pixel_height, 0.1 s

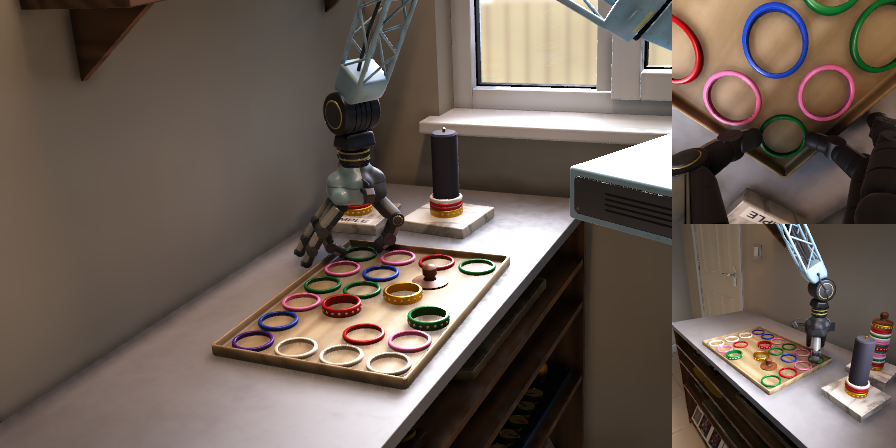R -3 650 1707, -1 100 0, -98 -1 -20, 53, tips 0 -39 163, 30 111 167, 0 37 166, -30 114 166. Camera 671, -3 33 94, 100 8 0

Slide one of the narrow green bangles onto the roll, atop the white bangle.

R359246027500500499485t500507498i500494504m500490497r500495503
